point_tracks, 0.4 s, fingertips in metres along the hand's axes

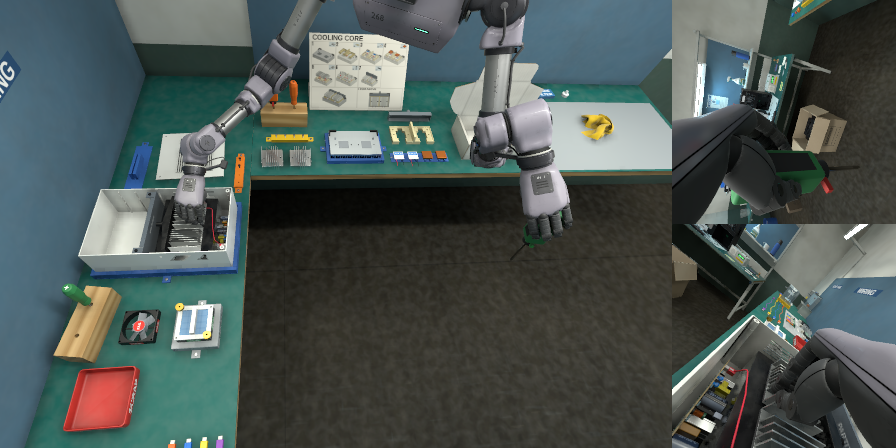R -418 -13 1096, -13 77 63, 4 64 -77, 0, tips 12 42 121, 21 50 126, 5 51 125, -11 50 122, -29 52 109. L 435 0 766, 50 55 67, 17 -82 54, 35, tips 15 -22 124, 23 -72 126, 5 -72 125, -13 -72 121, -32 -68 109. Base. Camera 1067, 8 -54 -84
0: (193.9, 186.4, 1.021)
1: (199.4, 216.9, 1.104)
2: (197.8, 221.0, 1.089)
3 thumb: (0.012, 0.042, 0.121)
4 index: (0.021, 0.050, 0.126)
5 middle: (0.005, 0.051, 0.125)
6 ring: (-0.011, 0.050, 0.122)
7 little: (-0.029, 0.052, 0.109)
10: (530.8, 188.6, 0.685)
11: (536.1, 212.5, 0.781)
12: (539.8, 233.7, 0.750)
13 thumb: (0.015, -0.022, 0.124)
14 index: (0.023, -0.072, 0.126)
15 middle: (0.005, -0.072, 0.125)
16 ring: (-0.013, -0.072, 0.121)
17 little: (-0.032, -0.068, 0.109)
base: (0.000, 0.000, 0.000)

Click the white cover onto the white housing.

0: (195.6, 190.1, 1.036)
1: (201.0, 219.7, 1.120)
2: (199.4, 223.9, 1.105)
3 thumb: (0.022, 0.087, 0.091)
4 index: (0.019, 0.024, 0.109)
5 middle: (0.005, 0.037, 0.117)
6 ring: (-0.011, 0.051, 0.122)
10: (530.9, 188.4, 0.684)
11: (536.8, 215.1, 0.776)
12: (539.5, 230.6, 0.754)
13 thumb: (0.021, -0.074, 0.096)
14 index: (0.020, -0.041, 0.115)
15 middle: (0.005, -0.055, 0.120)
16 ring: (-0.012, -0.065, 0.120)
17 little: (-0.035, -0.065, 0.109)
